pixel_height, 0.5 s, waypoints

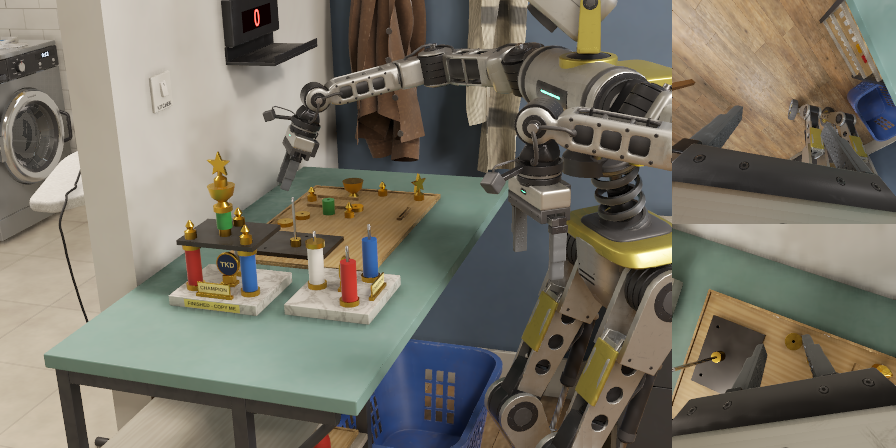R -154 676 2197, -40 91 -8, -20 0 98, 50. L 274 564 1386, 0 100 0, -26 0 96, 110. Base. Camera 793, -2 34 94, 100 5 0

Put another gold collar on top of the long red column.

R284206050499501501500 L536256229 B500500500
